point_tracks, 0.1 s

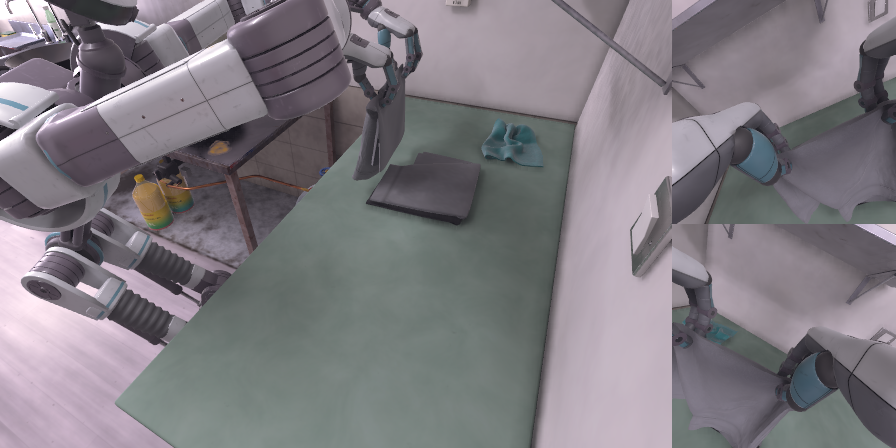R 107 -312 906, 27 67 69, 90 9 -43, 3, tips 22 47 152, 30 71 154, 5 71 153. L 180 -429 1033, 17 83 52, -90 -8 42, 2, tips 23 -50 152, 30 -72 154, 6 -72 154. Base. Camera 697, -5 -73 -68
0: (368.3, 47.8, 0.824)
1: (373.8, 96.8, 0.911)
2: (382.7, 96.2, 0.902)
3: (0.022, 0.047, 0.152)
4: (0.030, 0.071, 0.154)
5: (0.005, 0.071, 0.153)
10: (395.4, 22.5, 0.970)
11: (395.3, 70.7, 1.038)
12: (403.0, 69.9, 1.028)
13: (0.023, -0.050, 0.152)
14: (0.030, -0.072, 0.154)
15: (0.006, -0.072, 0.154)
base: (0.000, 0.000, 0.000)

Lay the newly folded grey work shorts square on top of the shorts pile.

0: (370.1, 51.5, 0.827)
1: (375.3, 100.0, 0.915)
2: (382.9, 99.7, 0.906)
3: (0.023, 0.061, 0.147)
4: (0.030, 0.060, 0.150)
5: (0.006, 0.068, 0.152)
10: (396.9, 25.7, 0.974)
11: (396.4, 73.5, 1.042)
12: (403.4, 73.0, 1.033)
13: (0.024, -0.062, 0.147)
14: (0.030, -0.062, 0.150)
15: (0.006, -0.068, 0.151)
